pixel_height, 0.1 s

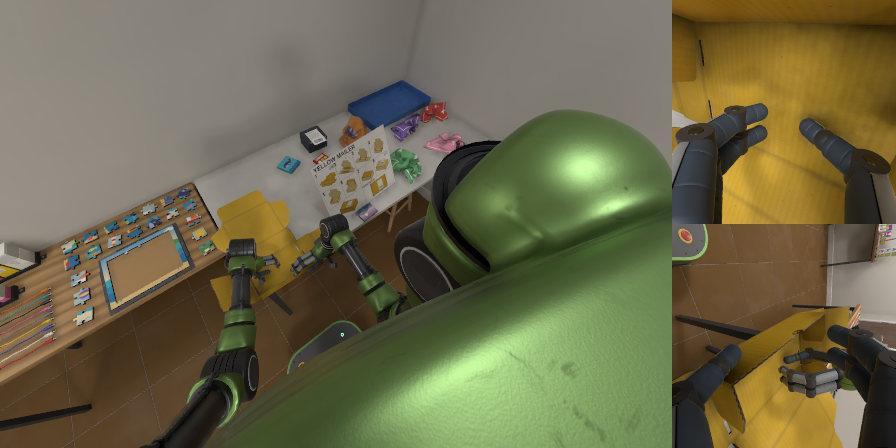R -124 828 284, -67 57 -47, -47 -82 -33, 80, tips 0 -49 146, 12 48 147, -12 48 147. L -267 896 316, 36 89 26, -73 45 -51, 29, tips 0 23 146, 12 -23 147, -12 -23 147. Base. Camera 925, 0 86 51, 100 0 0

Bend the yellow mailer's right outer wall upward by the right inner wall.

R307270094499500501499t500501500i500501500m500500500 L271268018500500499526t500526503i500500500m500500500 B500500500
